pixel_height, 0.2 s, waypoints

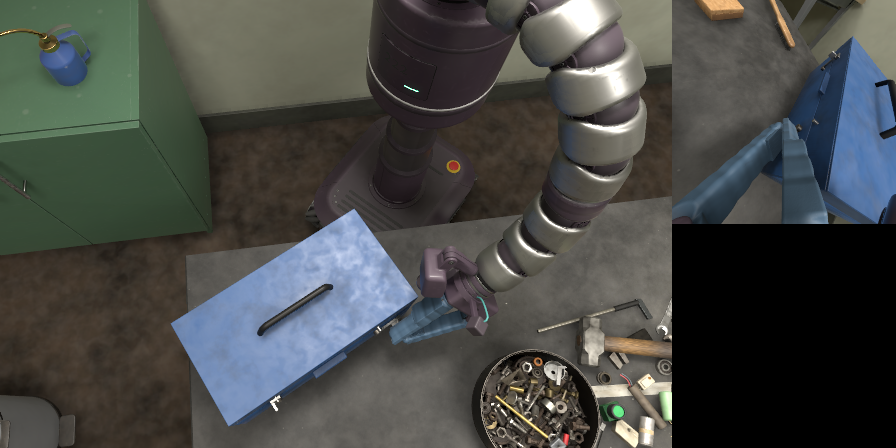R 131 1028 143, -65 66 -38, -76 -60 26, 0. Camera 1134, 1 94 34, 100 -1 0

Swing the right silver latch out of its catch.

R398342121501499499500
